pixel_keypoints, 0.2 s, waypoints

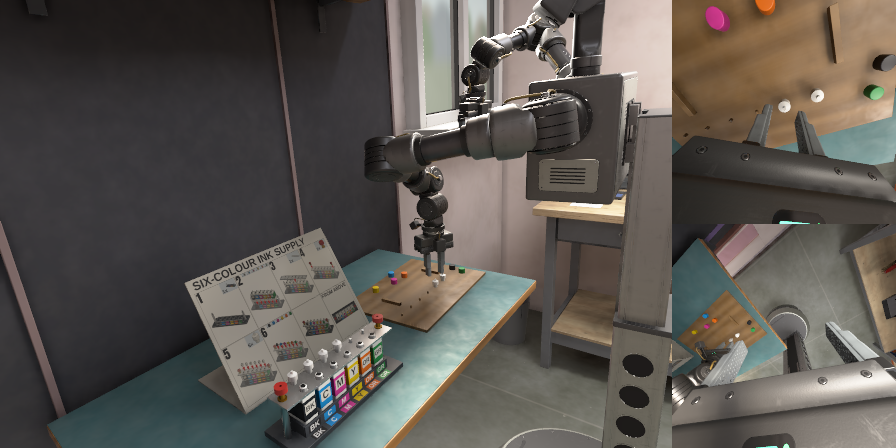R 495 -308 1487, 10 95 29, 89 -22 41, 110. L 309 146 1314, 10 95 28, 95 -18 27, 33. Base. Camera 606, -10 -95 -28

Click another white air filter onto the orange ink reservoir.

R637317500 L596515500604566500589571500 B500500500
